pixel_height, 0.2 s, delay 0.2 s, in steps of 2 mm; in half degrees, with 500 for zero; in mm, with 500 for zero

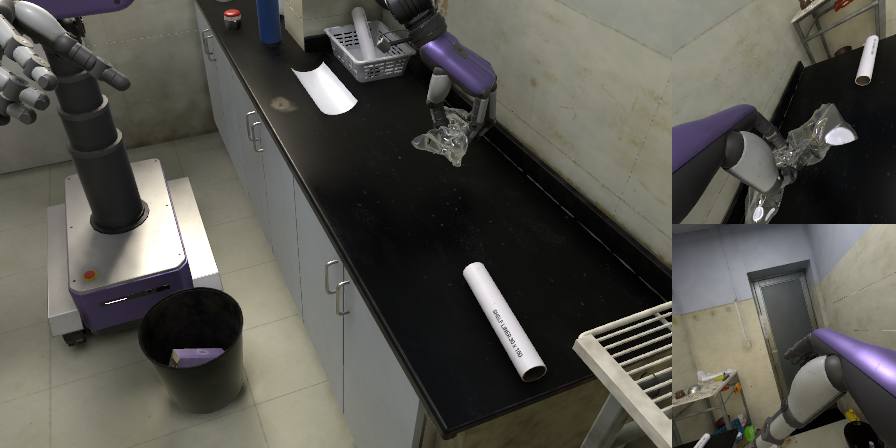R -388 390 786, 81 46 -36, -15 -42 -90, 168, tips 26 -19 216, 37 182 218, 7 183 219, -22 184 213, -49 181 180. L 284 724 1159, 2 100 -1, -90 2 43, 14, tips 26 -58 217, 37 -96 219, 7 -98 219, -22 -93 213, -48 -97 191. Camera 1578, 0 65 76, 100 1 0

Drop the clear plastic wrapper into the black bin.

R081081594t500501500i500500500m500500500r500500500l500500500 L446136428501500501501t500501501i500499500m500500500r500501500l500501500
